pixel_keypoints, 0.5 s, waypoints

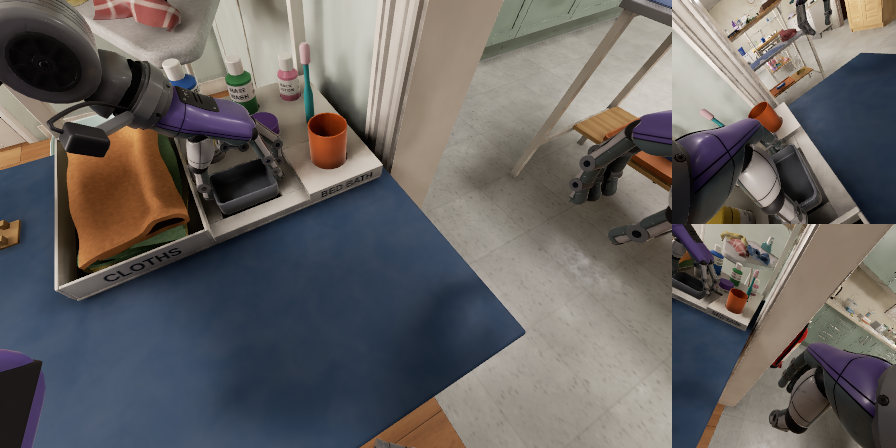R 264 -13 290, 0 56 83, -22 -81 54, 34, tips 15 22 124, 21 71 126, 4 71 125, -12 72 122. L -132 -63 416, 0 56 83, -89 39 -26, 83, tips 15 2 125, 23 -97 127, 6 -95 125, -10 -43 56. Base. Head 8 56. Camera 355, 0 -56 -83

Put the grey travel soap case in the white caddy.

R884315500t500499500i500500500m500500500r500500500 L377321504376450507436417498t500487502i500502501m500509500r500500500 B500500500 E500499
